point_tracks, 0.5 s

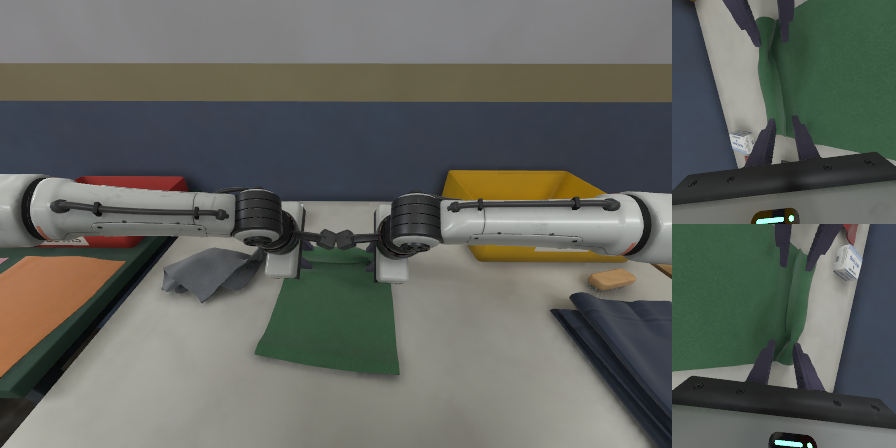R 82 79 564, -8 31 95, 5 -95 32, 33. L -66 74 573, 14 32 94, -5 95 -32, 30. Base. Head 0 36. Camera 450, 0 -81 -58
0: (385.5, 246.0, 0.451)
1: (371.3, 269.9, 0.556)
2: (371.3, 246.6, 0.573)
10: (289.6, 242.4, 0.460)
11: (305.1, 266.4, 0.565)
12: (307.0, 244.7, 0.581)
base: (0.000, 0.000, 0.000)
head: (0.001, 0.621)

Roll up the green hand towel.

0: (383.5, 220.0, 0.482)
1: (371.3, 263.4, 0.559)
2: (370.5, 241.9, 0.594)
10: (293.7, 217.5, 0.491)
11: (305.2, 260.5, 0.567)
12: (308.2, 240.2, 0.601)
head: (0.000, 0.621)
